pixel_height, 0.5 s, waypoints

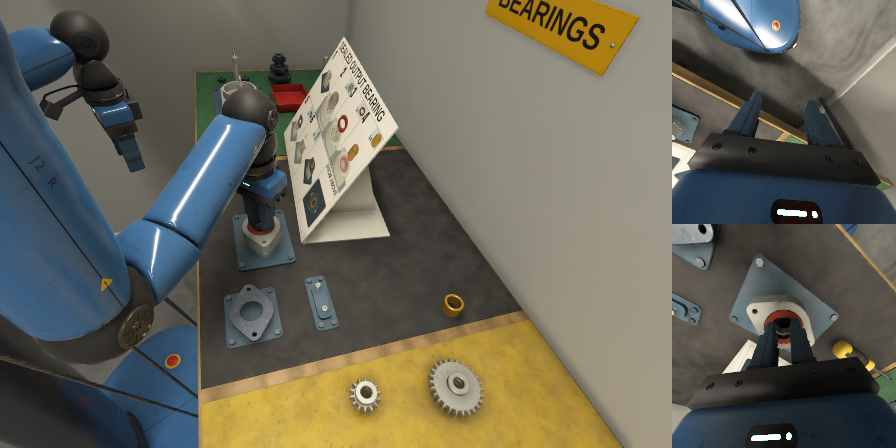R -105 482 470, 0 100 0, -87 0 49, 21. L -386 438 588, 0 100 0, -65 0 76, 60. Base. Camera 537, 6 71 70, 100 -9 0

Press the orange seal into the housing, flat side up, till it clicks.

R260221051500500500500 L129155099 B500500500
